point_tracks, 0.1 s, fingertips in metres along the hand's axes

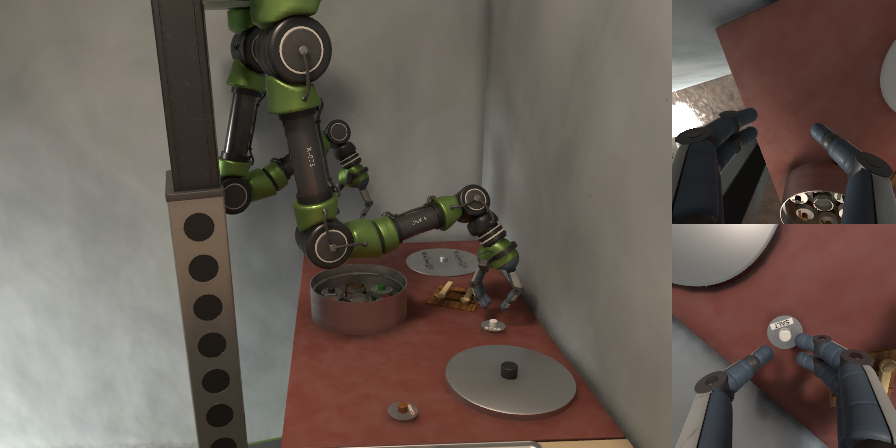R 364 178 1315, 3 95 30, -84 -13 52, 24, tips 0 -21 145, 12 20 146, -12 20 146. L 35 -31 1692, -13 92 37, 93 24 -27, 58, tips 0 38 145, 12 -37 147, -12 -37 147. Base. Camera 1448, -3 -95 -30
0: (497.1, 251.7, 1.279)
1: (504.0, 303.0, 1.304)
2: (485.1, 299.1, 1.327)
3 thumb: (0.000, -0.021, 0.145)
4 index: (0.012, 0.020, 0.146)
5 middle: (-0.012, 0.020, 0.146)
10: (352.8, 173.6, 1.648)
11: (359.6, 215.7, 1.681)
12: (334.6, 209.5, 1.702)
13 thumb: (0.000, 0.038, 0.145)
14 index: (0.012, -0.037, 0.147)
15 middle: (-0.012, -0.037, 0.147)
base: (0.000, 0.000, 0.000)

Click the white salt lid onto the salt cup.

0: (496.8, 265.9, 1.288)
1: (502.2, 316.3, 1.314)
2: (486.2, 312.8, 1.333)
3 thumb: (0.000, -0.017, 0.145)
4 index: (0.012, 0.016, 0.146)
5 middle: (-0.012, 0.016, 0.146)
10: (352.9, 173.6, 1.648)
11: (359.9, 215.8, 1.681)
12: (334.6, 209.5, 1.702)
13 thumb: (0.000, 0.039, 0.145)
